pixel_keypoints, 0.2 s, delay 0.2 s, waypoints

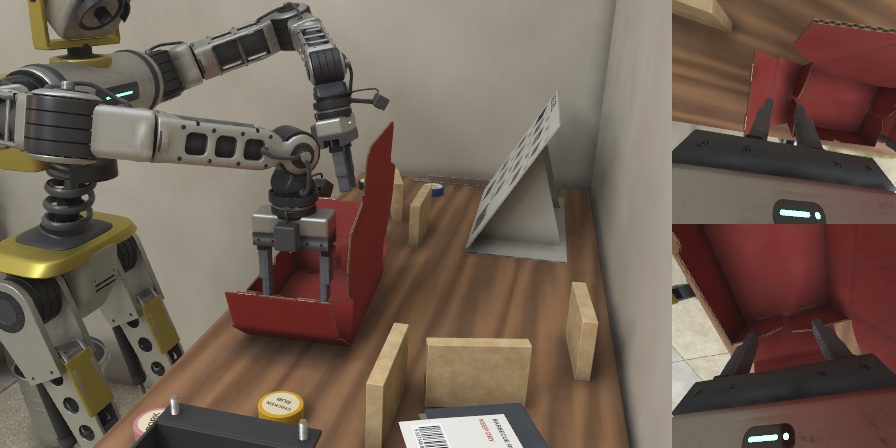R -58 96 1003, 1 94 34, 97 8 -24, 76. L 20 -74 1240, 18 96 20, -24 24 -94, 30. Base. Camera 515, 0 -94 -34

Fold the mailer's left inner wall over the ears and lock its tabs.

R458497504428606505492617504 L515342565517439565522432563 B500500500
